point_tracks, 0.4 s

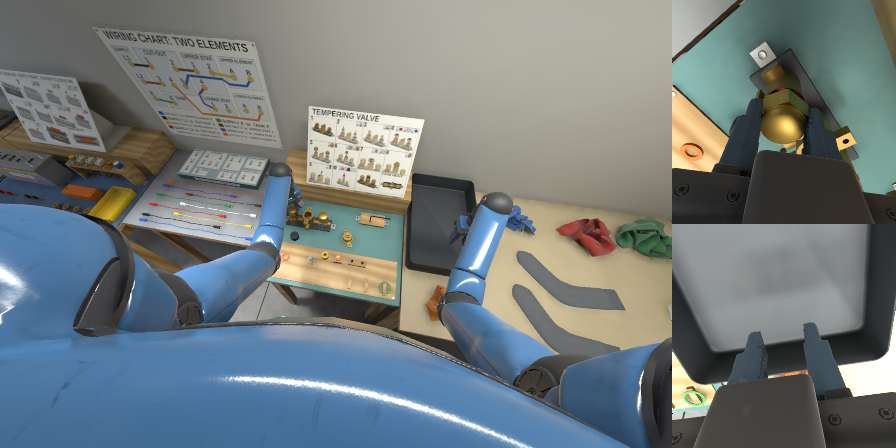R 448 59 820, 0 50 87, 98 16 -9, 36. L -188 -61 955, 0 50 87, 83 -49 28, 38. Base. Head 11 60. Camera 882, 0 -50 -87
0: (475.1, 222.7, 0.716)
1: (449.5, 237.8, 0.823)
2: (465.2, 240.4, 0.817)
10: (285.5, 191.3, 0.851)
11: (296.9, 205.6, 0.963)
12: (284.8, 212.0, 0.947)
base: (0.000, 0.000, 0.000)
head: (0.188, 1.050)

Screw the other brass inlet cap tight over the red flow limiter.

0: (475.2, 222.7, 0.716)
1: (449.6, 237.8, 0.822)
2: (465.2, 240.4, 0.817)
10: (285.9, 191.7, 0.851)
11: (296.6, 210.4, 0.952)
12: (285.7, 207.9, 0.959)
head: (0.187, 1.050)
